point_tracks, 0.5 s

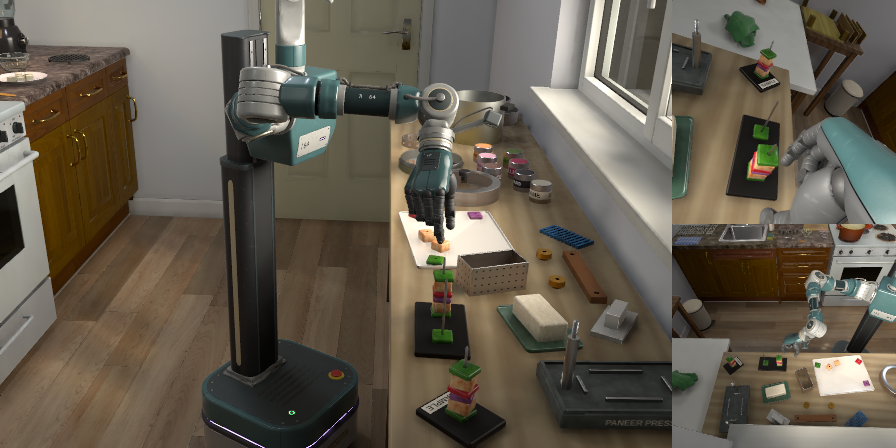R 192 9 1268, 19 93 30, -41 35 -84, 31, tips 15 15 124, 15 78 125, 6 44 74, -10 40 66, -22 39 60. Base. Camera 1500, 1 -92 -38
0: (434.0, 162.5, 1.232)
1: (448.3, 223.0, 1.289)
2: (440.2, 233.4, 1.246)
3: (0.015, 0.015, 0.124)
4: (0.015, 0.078, 0.125)
5: (0.006, 0.044, 0.074)
6: (-0.010, 0.040, 0.066)
7: (-0.022, 0.039, 0.060)
base: (0.000, 0.000, 0.000)

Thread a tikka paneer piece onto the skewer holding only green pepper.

0: (439.1, 150.8, 1.364)
1: (449.9, 207.6, 1.419)
2: (436.0, 215.1, 1.383)
3: (0.015, 0.014, 0.124)
5: (0.006, 0.043, 0.075)
6: (-0.010, 0.040, 0.067)
7: (-0.021, 0.039, 0.060)
